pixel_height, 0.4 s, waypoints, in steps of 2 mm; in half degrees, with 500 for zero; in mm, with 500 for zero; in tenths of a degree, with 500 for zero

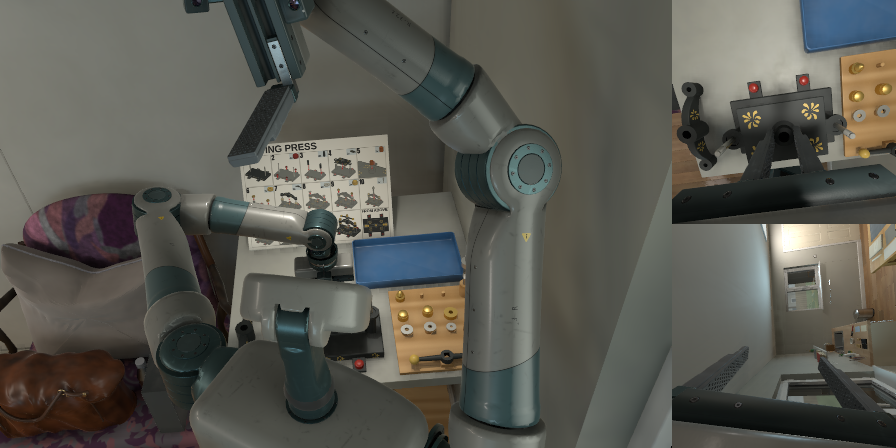R -107 216 423, -15 -9 -98, 22 97 -12, 128. L -102 1153 1002, 0 100 0, 100 0 5, 34. Base. Camera 2119, -5 66 75, 100 7 0

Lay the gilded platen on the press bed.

R211070952 L330318468499501500490 B500500500
